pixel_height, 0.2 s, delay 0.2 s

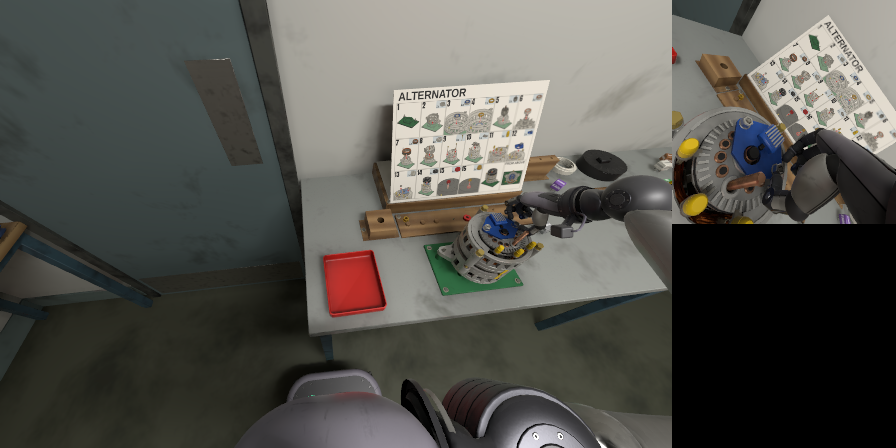R 405 451 319, 1 100 -5, -25 5 97, 11, tips 14 23 91, 14 57 93, 5 36 62, -9 34 55. Base. Head -6 54. Camera 615, 0 81 58, 100 0 0

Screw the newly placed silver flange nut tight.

R513225166500509499495t500504500i500498499m500500500r500500500 B500500500
